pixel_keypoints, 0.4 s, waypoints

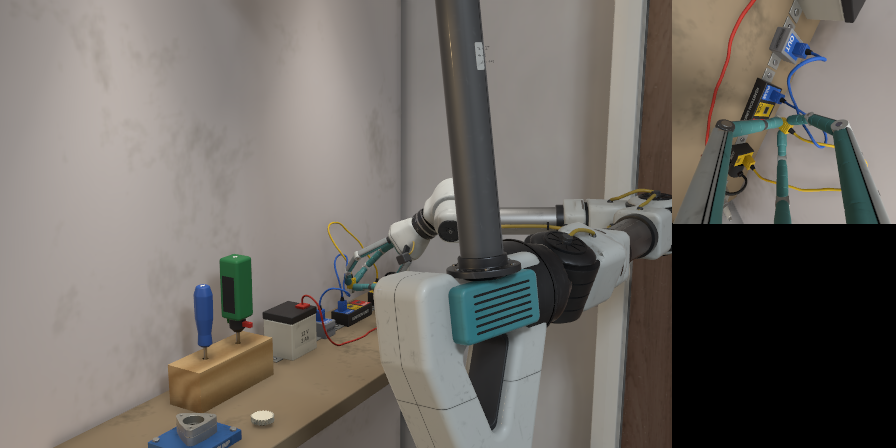R 38 124 1769, -65 57 50, -52 -82 25, 11, tips 0 -9 198, 11 5 198, -14 4 199. Base. Camera 590, -2 -98 -22

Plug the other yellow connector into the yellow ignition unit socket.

R555557503518607504513594502t500510496i483491493m520493493 B500500500
